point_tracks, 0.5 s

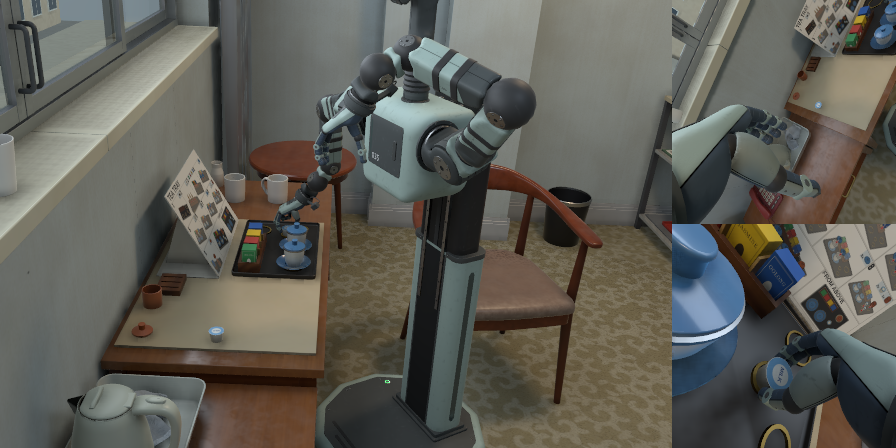R -167 18 2363, -5 90 43, -100 -5 -1, 32, tips 13 16 104, 20 61 105, 5 61 105, -8 35 50. L 16 -137 1429, 12 92 36, 93 3 -38, 70, tips 13 2 105, 17 -81 105, 3 -81 105, -11 -81 102. Base. Camera 1678, 4 -91 -42
0: (287.1, 196.1, 2.312)
1: (294.1, 228.6, 2.364)
2: (278.9, 227.9, 2.363)
3: (0.013, 0.016, 0.104)
4: (0.020, 0.061, 0.105)
5: (0.005, 0.061, 0.105)
6: (-0.008, 0.035, 0.050)
10: (335.9, 100.1, 1.385)
11: (363.4, 157.0, 1.412)
12: (322.9, 157.5, 1.446)
13: (0.013, 0.002, 0.105)
14: (0.017, -0.081, 0.105)
15: (0.003, -0.081, 0.105)
16: (-0.011, -0.081, 0.102)
base: (0.000, 0.000, 0.000)

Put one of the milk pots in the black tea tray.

0: (287.1, 196.4, 2.313)
1: (295.5, 228.9, 2.365)
2: (277.6, 228.0, 2.364)
3: (0.013, 0.010, 0.105)
4: (0.020, 0.067, 0.105)
5: (0.005, 0.068, 0.106)
6: (-0.008, 0.035, 0.051)
10: (335.8, 100.2, 1.385)
11: (363.4, 157.1, 1.411)
12: (322.8, 157.5, 1.446)
13: (0.012, 0.003, 0.105)
15: (0.004, -0.081, 0.105)
16: (-0.010, -0.081, 0.102)
